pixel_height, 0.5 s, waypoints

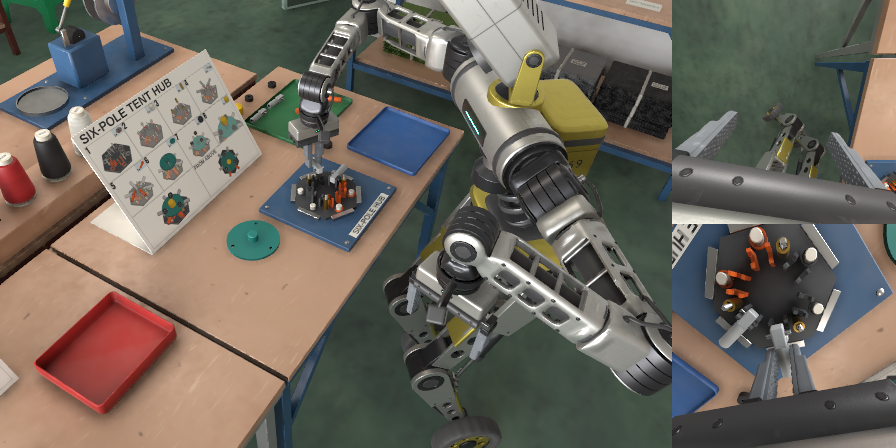R -21 919 1120, 0 100 1, -86 0 -50, 15. L 197 757 524, 0 100 0, -73 0 68, 110. Base. Camera 997, 3 71 70, 100 -4 0

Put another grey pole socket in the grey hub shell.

R312163067500500500485 L443326240 B500500500
